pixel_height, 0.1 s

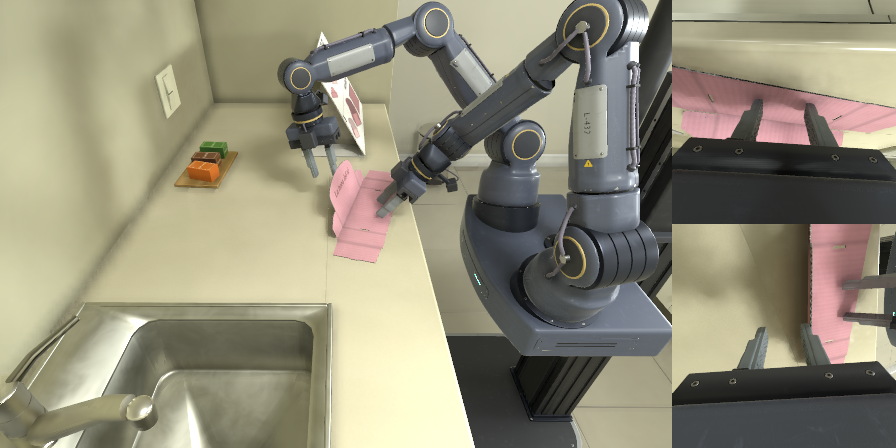R -28 464 820, 25 97 -7, 93 -26 -25, 39. L 113 538 781, -60 79 6, -10 0 -100, 50. Base. Camera 555, 0 61 80, 100 0 0

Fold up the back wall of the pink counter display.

R339168101497500486501 L381206012500500499500 B500500500
